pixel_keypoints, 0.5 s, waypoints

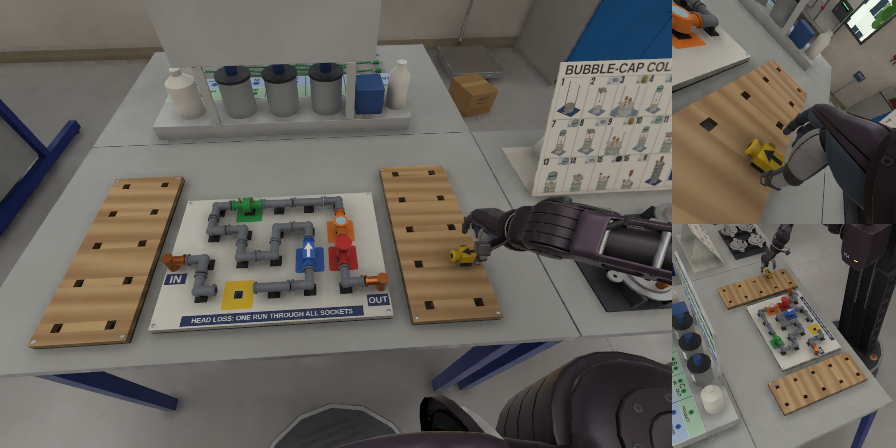R 266 39 596, 0 61 79, -8 -79 61, 40, tips 13 4 104, 13 75 105, 5 37 62, -8 34 55, -18 33 50. Base. Head -18 53. Camera 556, 0 -61 -79

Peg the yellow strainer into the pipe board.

R658471508637548510629514504t500500499i500500500m500500500r500500499l499500499 B500500500
